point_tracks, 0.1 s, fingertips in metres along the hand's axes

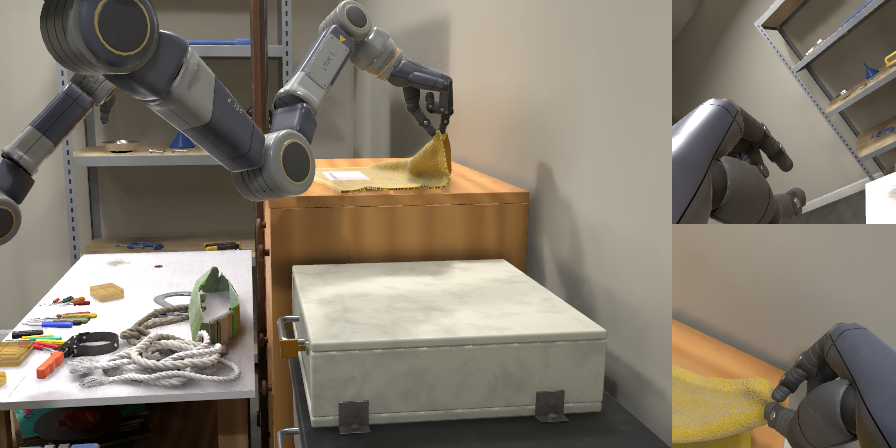R 174 -165 1267, 25 90 37, 96 -27 -1, 0, tips 17 39 123, 16 55 124, 7 45 63, -10 43 56, -22 42 51. L -486 -234 1537, -22 57 79, 22 82 -52, 7, tips 15 -31 124, 16 -63 125, 7 -43 74, -10 -40 66, -21 -39 59. Camera 1236, 0 -98 -19
0: (421.4, 59.6, 1.223)
1: (430.2, 128.9, 1.268)
2: (441.3, 125.8, 1.267)
3 thumb: (0.017, 0.039, 0.123)
4 index: (0.016, 0.055, 0.124)
5 middle: (0.007, 0.045, 0.063)
6 ring: (-0.010, 0.043, 0.056)
7 little: (-0.022, 0.042, 0.051)
10: (101.5, 69.8, 1.442)
11: (103.6, 116.6, 1.530)
12: (102.9, 106.9, 1.545)
13 thumb: (0.015, -0.031, 0.124)
14 index: (0.016, -0.063, 0.125)
15 middle: (0.007, -0.043, 0.074)
16 ring: (-0.010, -0.040, 0.066)
17 little: (-0.021, -0.039, 0.059)

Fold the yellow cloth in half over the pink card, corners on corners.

0: (394.2, 57.5, 1.211)
1: (409.5, 126.7, 1.253)
2: (419.8, 122.3, 1.256)
3 thumb: (0.017, 0.056, 0.116)
4 index: (0.019, 0.038, 0.117)
7 little: (-0.021, 0.041, 0.051)
10: (101.6, 69.8, 1.442)
11: (103.7, 116.6, 1.530)
12: (103.0, 106.9, 1.545)
13 thumb: (0.016, -0.031, 0.124)
14 index: (0.015, -0.063, 0.125)
16 ring: (-0.010, -0.040, 0.065)
17 little: (-0.022, -0.039, 0.058)
